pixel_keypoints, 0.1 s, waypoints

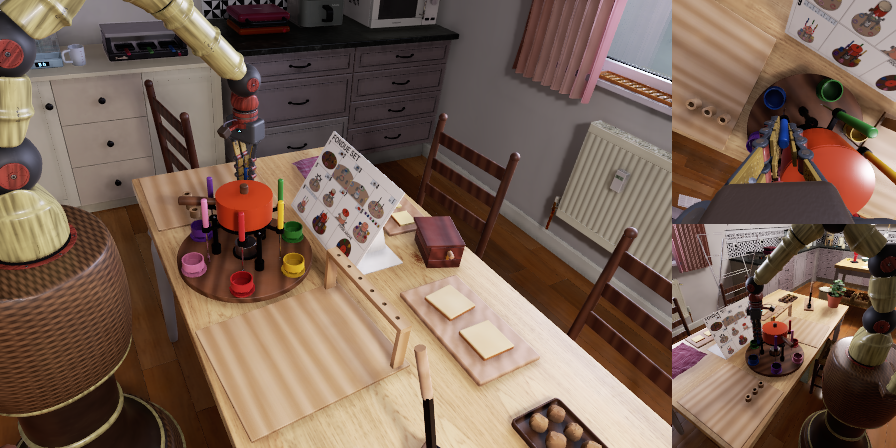R -248 -130 1422, -7 82 57, 86 35 -38, 13. Base. Camera 927, 7 -82 -57

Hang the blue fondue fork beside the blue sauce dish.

R410371500404425502417434498 B500500500
